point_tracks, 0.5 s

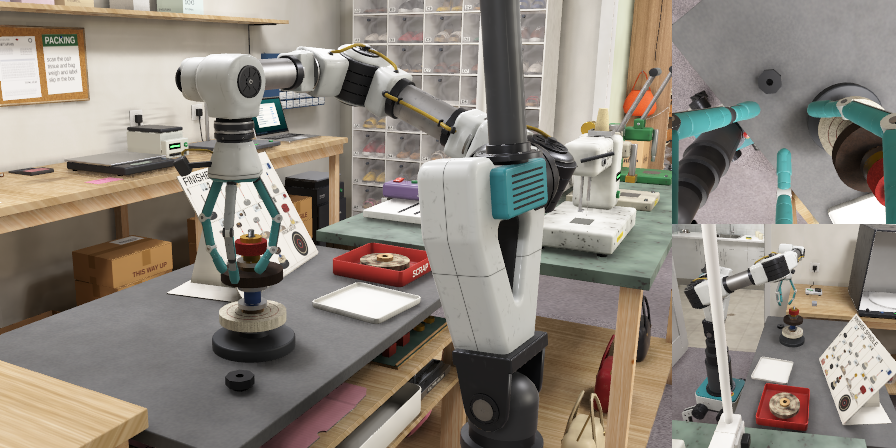R -152 71 1135, 0 97 24, 6 -24 97, 53, tips 0 -33 199, 28 16 199, -28 16 199. Base. Camera 519, 0 -97 -23
0: (235.3, 193.3, 1.106)
1: (233.3, 275.7, 1.100)
2: (241.9, 261.7, 1.171)
3: (0.000, -0.033, 0.199)
4: (0.028, 0.016, 0.199)
5: (-0.028, 0.016, 0.199)
base: (0.000, 0.000, 0.000)

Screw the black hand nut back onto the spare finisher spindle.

0: (235.9, 280.2, 1.112)
1: (233.4, 363.0, 1.103)
2: (242.2, 343.6, 1.176)
3: (0.000, -0.034, 0.199)
4: (0.029, 0.017, 0.199)
5: (-0.030, 0.017, 0.200)
